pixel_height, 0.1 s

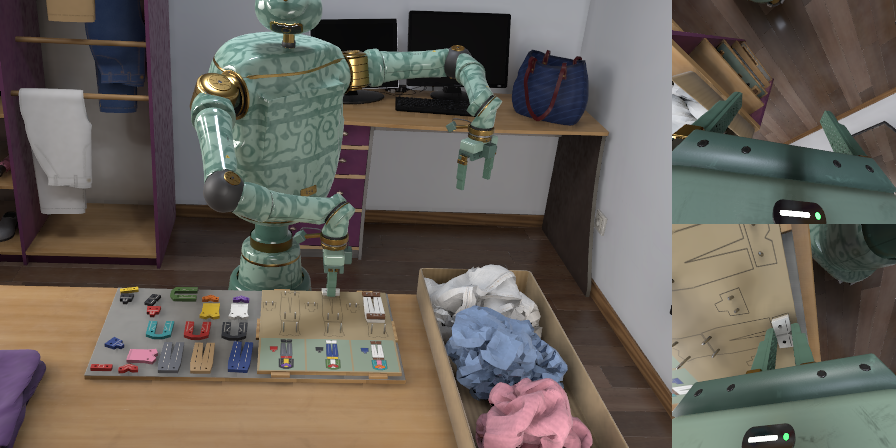R 44 1000 1699, 0 100 -1, -5 1 100, 21. L 422 803 1985, 0 100 0, 71 0 71, 110. Base. Camera 1042, 2 43 90, 100 -6 0

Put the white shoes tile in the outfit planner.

R330290035500501500495 L473179239 B500500500
